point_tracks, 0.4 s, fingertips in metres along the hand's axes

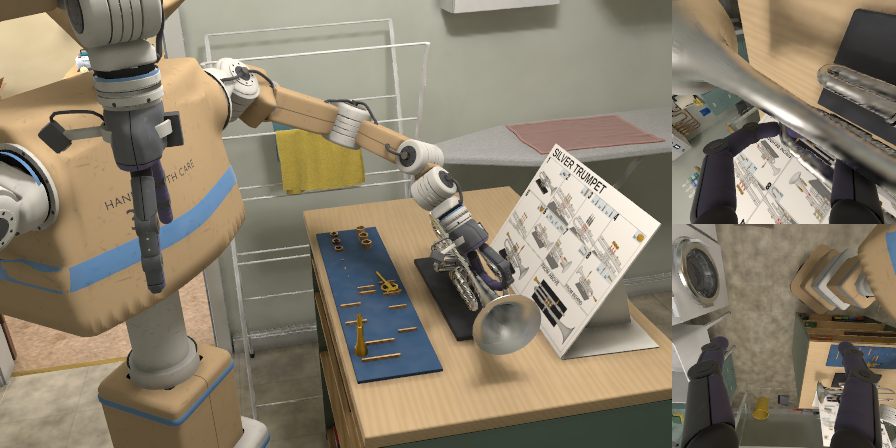R -182 18 674, 6 89 44, -17 -43 89, 126, tips 0 -74 146, 0 74 147. L 320 125 1229, 56 82 -12, -17 26 95, 6, tips 0 11 129, 0 -12 130. Base. Camera 784, -6 -89 -44
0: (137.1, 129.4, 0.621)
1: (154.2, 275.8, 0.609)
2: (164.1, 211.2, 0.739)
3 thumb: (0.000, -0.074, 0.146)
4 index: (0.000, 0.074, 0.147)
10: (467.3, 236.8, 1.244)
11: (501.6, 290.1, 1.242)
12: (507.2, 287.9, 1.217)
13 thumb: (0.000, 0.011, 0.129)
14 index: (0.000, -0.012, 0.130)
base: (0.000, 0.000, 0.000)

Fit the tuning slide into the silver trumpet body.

0: (137.1, 129.5, 0.620)
1: (154.3, 275.9, 0.609)
2: (164.2, 211.2, 0.739)
10: (467.3, 236.7, 1.244)
11: (500.5, 290.4, 1.246)
12: (508.3, 287.4, 1.212)
13 thumb: (0.000, 0.016, 0.129)
14 index: (0.000, -0.018, 0.131)
